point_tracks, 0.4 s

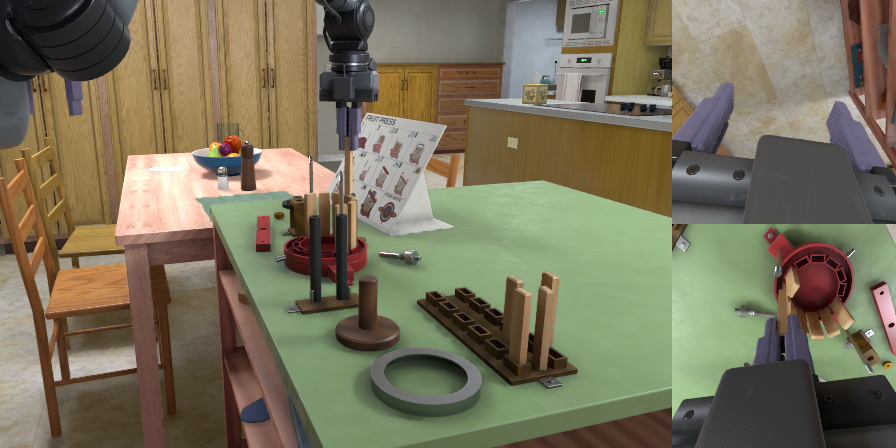R 23 -144 1035, 0 97 26, -96 -7 26, 8. L -545 -221 1113, 0 96 27, 98 5 -19, 94. Base. Camera 380, 0 -96 -27
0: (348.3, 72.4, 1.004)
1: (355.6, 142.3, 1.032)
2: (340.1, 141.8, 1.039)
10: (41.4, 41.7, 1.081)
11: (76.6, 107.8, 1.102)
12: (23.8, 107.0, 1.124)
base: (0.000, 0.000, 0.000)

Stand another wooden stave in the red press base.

0: (308.6, 67.3, 1.060)
1: (314.2, 133.8, 1.087)
2: (304.7, 133.4, 1.095)
10: (41.4, 41.6, 1.081)
11: (76.6, 107.6, 1.102)
12: (23.9, 106.9, 1.124)
